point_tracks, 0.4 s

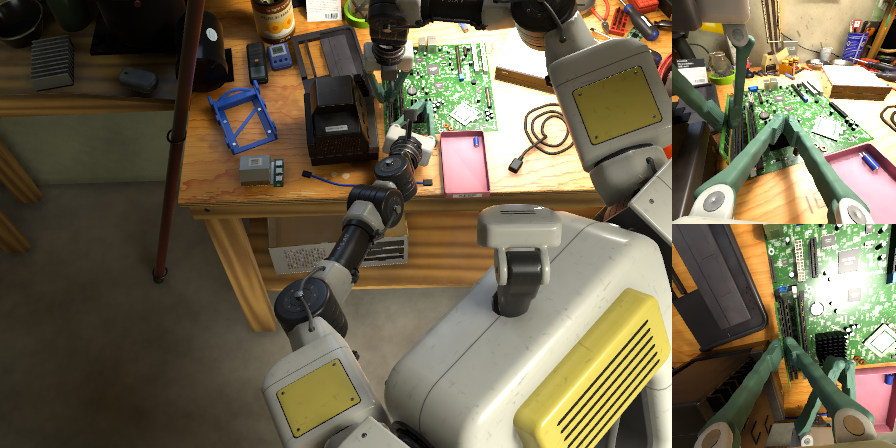R 111 -286 1665, 3 42 91, 100 -3 -2, 2. L 192 -254 1645, 30 -67 68, 94 33 -9, 0. Camera 2258, -7 -50 -86
0: (386.9, 60.5, 1.556)
1: (380.2, 94.1, 1.665)
2: (390.1, 93.7, 1.664)
10: (409.9, 139.7, 1.564)
11: (426.9, 108.6, 1.645)
12: (418.2, 105.7, 1.646)

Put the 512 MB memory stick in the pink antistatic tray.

0: (391.9, 41.4, 1.508)
1: (384.0, 77.4, 1.617)
2: (393.3, 77.2, 1.617)
10: (409.7, 142.7, 1.573)
11: (426.6, 112.6, 1.655)
12: (417.9, 109.6, 1.657)
